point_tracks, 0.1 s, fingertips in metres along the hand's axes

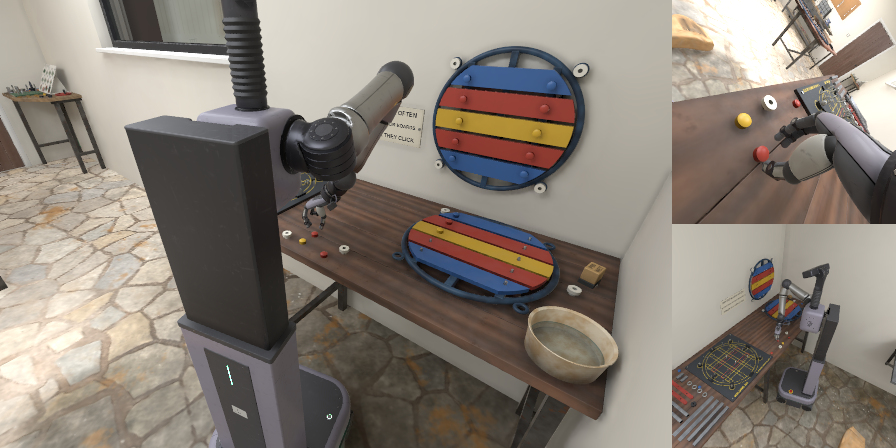R -69 3 1076, 0 86 51, -91 -21 35, 30, tips 13 18 105, 20 60 106, 5 61 105, -8 34 55. Base. Camera 594, 0 -86 -51
0: (312.6, 190.5, 1.014)
1: (320.8, 225.5, 1.067)
2: (307.2, 222.3, 1.084)
3 thumb: (0.013, 0.018, 0.105)
4 index: (0.020, 0.060, 0.106)
5 middle: (0.005, 0.061, 0.105)
6 ring: (-0.008, 0.034, 0.055)
base: (0.000, 0.000, 0.000)

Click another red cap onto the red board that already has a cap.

0: (312.7, 191.0, 1.015)
1: (320.8, 225.9, 1.068)
2: (307.2, 222.7, 1.085)
3 thumb: (0.012, 0.018, 0.104)
4 index: (0.021, 0.060, 0.105)
